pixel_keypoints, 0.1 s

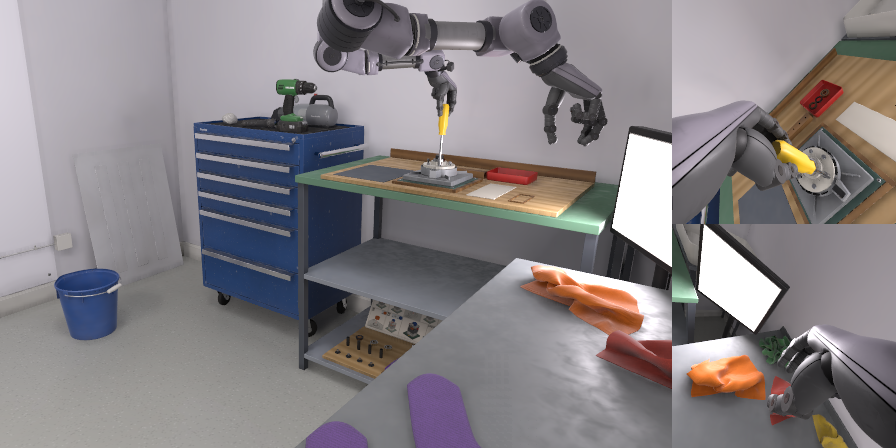R 439 -164 1002, -2 96 29, 100 2 -2, 41, tips 15 19 124, 23 75 126, 5 75 125, -11 40 66, -27 38 59. L 355 -369 1750, -6 95 32, -70 19 -69, 20, tips 15 -28 124, 22 -64 125, 5 -62 125, -12 -43 56, -28 -40 50. Base. Camera 1243, 1 -96 -29

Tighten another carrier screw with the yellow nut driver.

R739271500712369500747370500t500500500i500500500m500501500r500500500l500500500 L609277499602333506608334494t506463484i498524490m500514494r500500500l500500500 B500500500
